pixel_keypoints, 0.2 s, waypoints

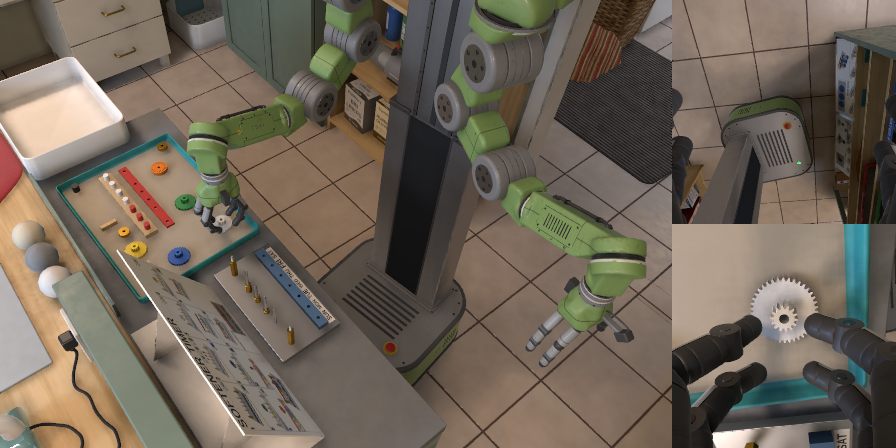R -265 -9 1413, -2 63 78, 85 -40 35, 27, tips 18 -21 146, 18 21 147, -18 21 146, -18 -21 146. L 441 214 1146, -2 63 78, -86 38 -34, 126, tips 18 74 147, 18 -74 147, -18 -74 147, -18 74 147. Base. Camera 1135, 2 -63 -77

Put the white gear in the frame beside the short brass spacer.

R382443503377500502398488504t500500500i500501500m500500501r500500500 L750615500
